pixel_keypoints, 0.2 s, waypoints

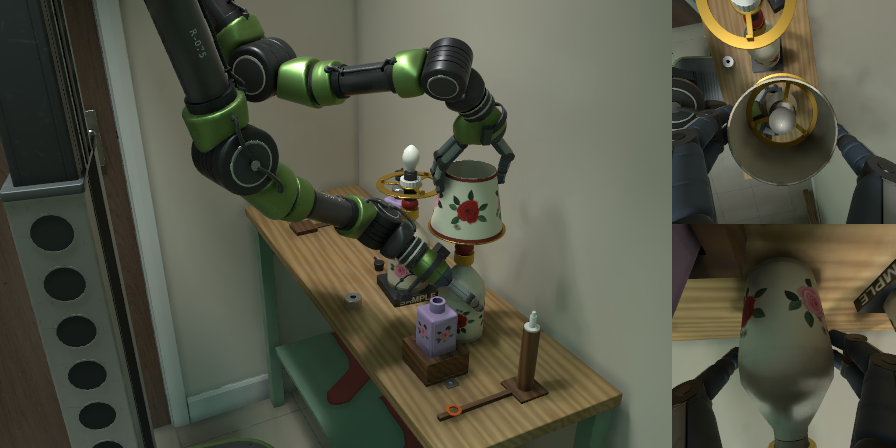R 246 137 1280, 61 50 61, -48 -38 79, 85, tips 0 -50 145, 12 51 146, -12 52 146. L 244 -82 1174, -1 75 66, 99 -9 11, 97, tips 0 57 146, 12 -57 147, -12 -58 147. Base. Camera 792, -3 -90 -44

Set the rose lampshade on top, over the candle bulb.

R589560499639622497605583501t500497500i500502500m500502500 L642348499664428500599436499t500503500i500497500m500497500 B500500500
